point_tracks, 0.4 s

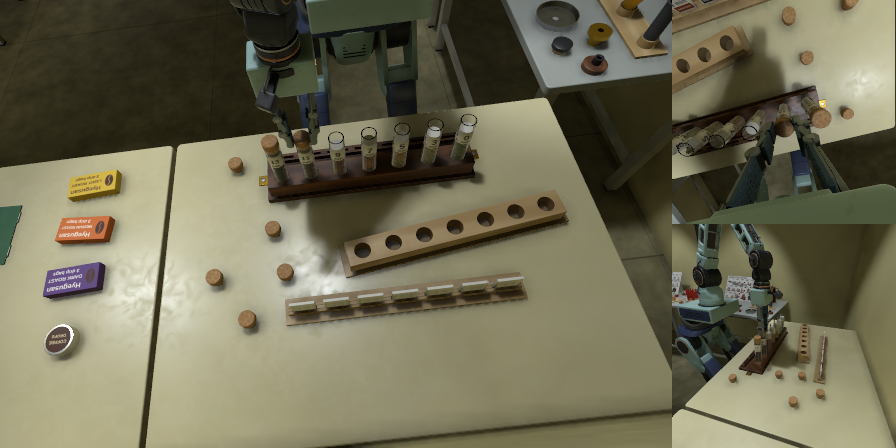R -65 -164 700, 8 44 90, -99 12 3, 31. Base. Camera 728, -8 -44 -90
0: (286.5, 82.8, 0.592)
1: (313.1, 131.3, 0.699)
2: (285.6, 134.8, 0.701)
base: (0.000, 0.000, 0.000)

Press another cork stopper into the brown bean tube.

0: (288.1, 89.5, 0.605)
1: (305.8, 137.2, 0.712)
2: (295.1, 138.6, 0.713)
